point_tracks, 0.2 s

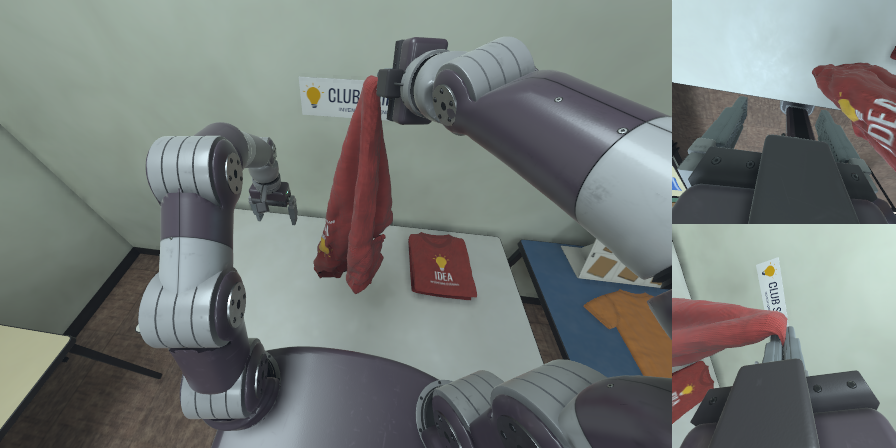R 85 -236 414, -21 -51 83, 2 -86 -52, 6. L -174 -20 738, 0 64 76, 99 11 -10, 94. Base. Camera 1089, 0 -64 -77
0: (421.8, 83.8, 0.314)
1: (384.9, 89.6, 0.421)
2: (387.0, 71.2, 0.407)
10: (267.7, 185.5, 0.646)
11: (294.9, 218.5, 0.733)
12: (257.6, 214.2, 0.744)
base: (0.000, 0.000, 0.000)

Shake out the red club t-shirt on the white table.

0: (419.1, 94.8, 0.324)
1: (383.9, 96.7, 0.430)
2: (385.7, 80.6, 0.418)
10: (267.8, 185.5, 0.646)
11: (294.9, 218.5, 0.733)
12: (257.6, 214.2, 0.744)
